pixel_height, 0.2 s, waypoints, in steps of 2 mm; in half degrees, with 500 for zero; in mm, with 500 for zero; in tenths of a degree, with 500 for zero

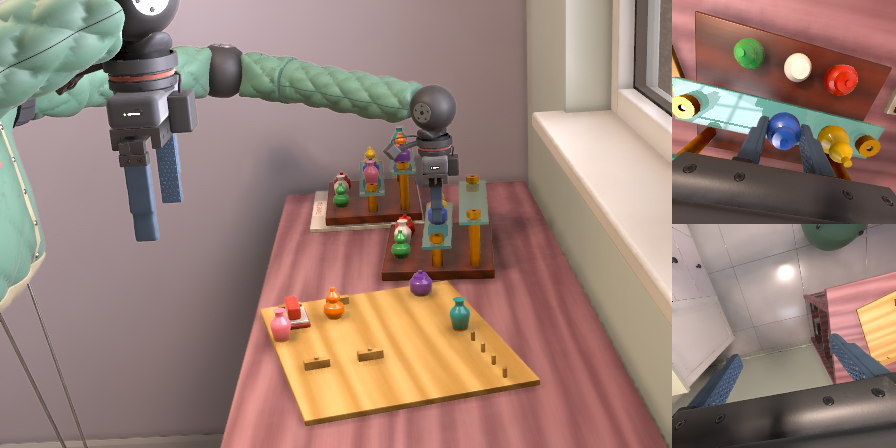R -194 283 944, 0 100 0, 4 0 100, 110. L 155 613 1889, 0 100 0, 10 0 99, 38. Base. Camera 1463, -2 31 95, 100 7 0

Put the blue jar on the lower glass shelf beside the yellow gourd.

R158207590 L436211425500500500512 B500500500
